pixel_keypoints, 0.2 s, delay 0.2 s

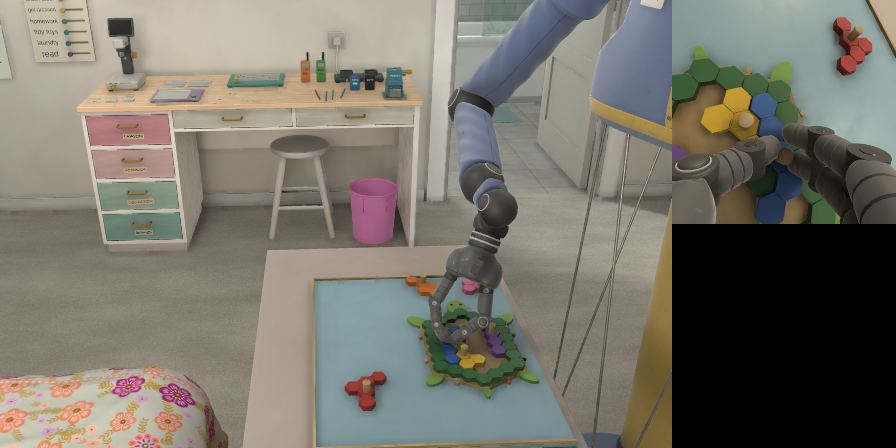R 224 215 1353, -36 93 2, -91 -35 22, 3, tips 0 -14 176, 15 8 177, -15 14 178. Camera 833, -1 -90 -43

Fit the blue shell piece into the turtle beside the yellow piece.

R634576498616662500608658499t500499500i500501500m500500500
